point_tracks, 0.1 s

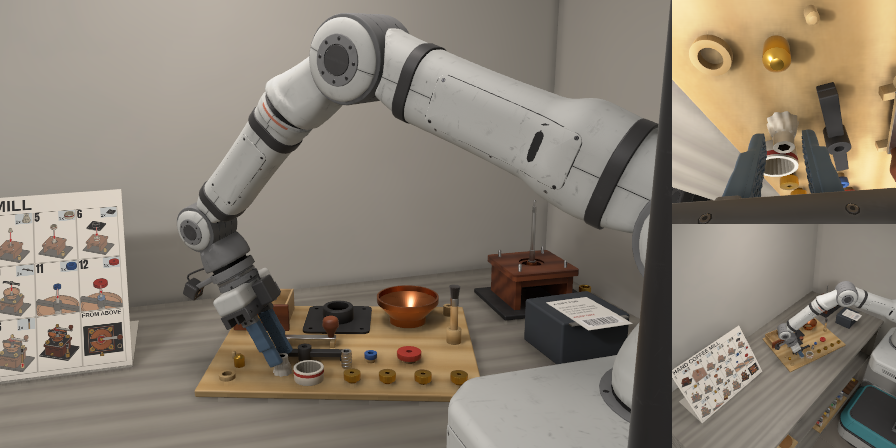R -88 195 1001, 47 88 9, 31 -26 91, 30. Base. Camera 488, -3 -97 -26
0: (239.5, 282.7, 0.991)
1: (270.9, 358.4, 0.978)
2: (283.7, 344.2, 1.024)
base: (0.000, 0.000, 0.000)

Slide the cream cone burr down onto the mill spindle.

0: (239.5, 282.8, 0.991)
1: (273.3, 355.9, 0.987)
2: (281.5, 346.8, 1.016)
